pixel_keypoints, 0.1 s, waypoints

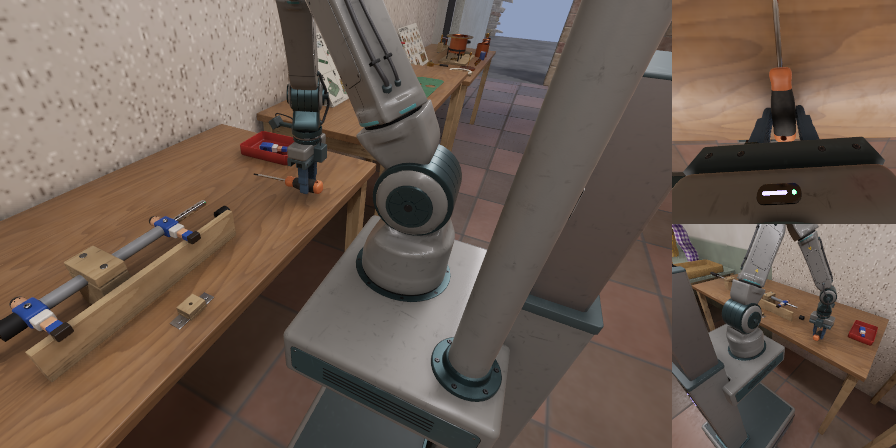R -71 -99 890, -3 80 60, 39 -54 74, 33. Base. Camera 490, 3 -80 -59

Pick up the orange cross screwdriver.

R464345456461422463467410460 B500500500
